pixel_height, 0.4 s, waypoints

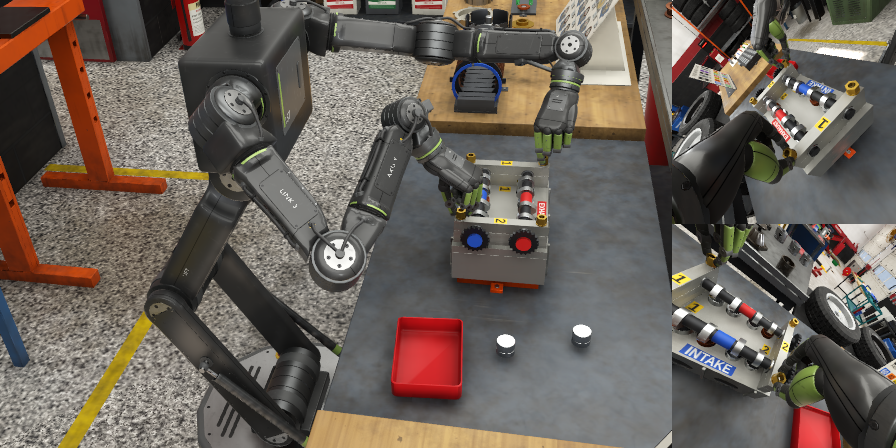R 176 855 1255, 0 100 0, 96 0 -29, 3, tips 14 33 124, 17 59 125, 6 43 69, -10 40 61, -21 40 55. L 371 854 1433, 0 100 0, 47 0 88, 2, tips 16 -35 124, 16 -60 125, 6 -44 70, -10 -40 61, -21 -39 55. Base. Camera 1026, -4 57 82, 100 7 0

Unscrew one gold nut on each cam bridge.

R460209170500477500497t503506498i499495498m500500496r500501497l500501497 L543155172500477500498t501491498i502510497m500500495r500500497l500500497 B500500500
